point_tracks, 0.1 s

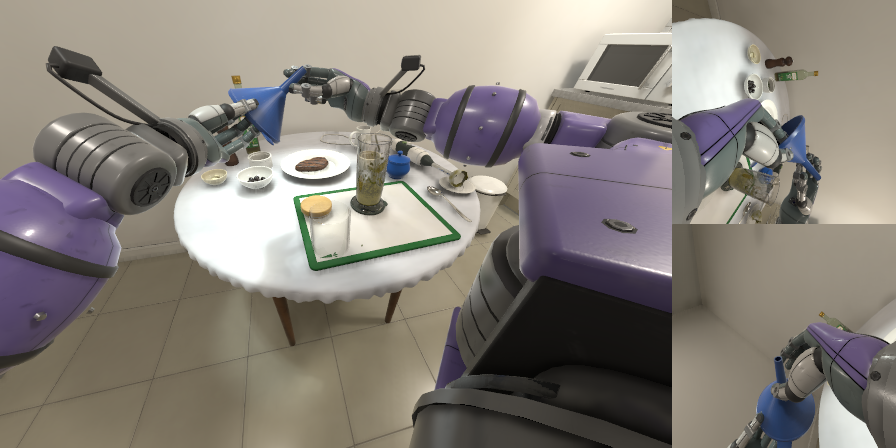R -75 -252 402, -95 14 -28, -29 -74 61, 32, tips 15 23 124, 24 70 126, 6 70 125, -10 40 65. L -142 -190 367, 62 -67 41, 53 -3 -85, 0, tips 15 -40 124, 21 -53 125, 4 -53 125, -13 -57 121. Camera 1156, 0 -77 -64
0: (355.0, 84.9, 0.436)
1: (296.1, 88.1, 0.387)
2: (290.9, 77.8, 0.418)
3: (0.015, 0.023, 0.124)
4: (0.024, 0.070, 0.126)
5: (0.006, 0.070, 0.125)
6: (-0.010, 0.040, 0.065)
10: (182.1, 145.6, 0.318)
11: (249.5, 104.3, 0.358)
12: (247.1, 110.0, 0.375)
13: (0.015, -0.040, 0.124)
14: (0.021, -0.053, 0.125)
15: (0.004, -0.053, 0.125)
16: (-0.013, -0.057, 0.121)

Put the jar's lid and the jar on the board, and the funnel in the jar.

0: (368.9, 76.7, 0.434)
1: (311.8, 79.4, 0.383)
2: (304.7, 68.7, 0.418)
3: (0.015, 0.020, 0.124)
4: (0.024, 0.074, 0.126)
5: (0.006, 0.074, 0.125)
6: (-0.010, 0.040, 0.066)
10: (182.0, 145.4, 0.318)
11: (249.6, 104.2, 0.358)
12: (247.2, 109.9, 0.375)
13: (0.017, -0.053, 0.119)
14: (0.020, -0.045, 0.122)
15: (0.004, -0.049, 0.124)
